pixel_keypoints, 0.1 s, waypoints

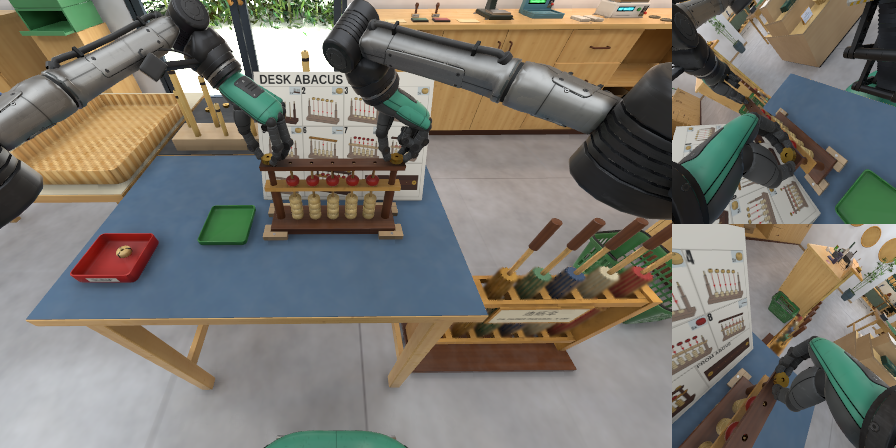R 117 -136 507, -1 67 74, 98 -15 15, 17, tips 15 31 124, 23 61 125, 6 65 125, -10 42 56, -22 42 51. L -132 -132 504, -1 66 75, -95 -24 21, 18, tips 14 -30 124, 23 -63 125, 6 -63 125, -10 -43 56, -22 -42 51. Base. Camera 474, 0 -67 -74

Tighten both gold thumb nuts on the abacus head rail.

R572295495553395496565393493t500500500i500500500r500500500l500500501 L416297495424393492436396498t500500500i500500500m500500500r500501500l500500500 B500500500
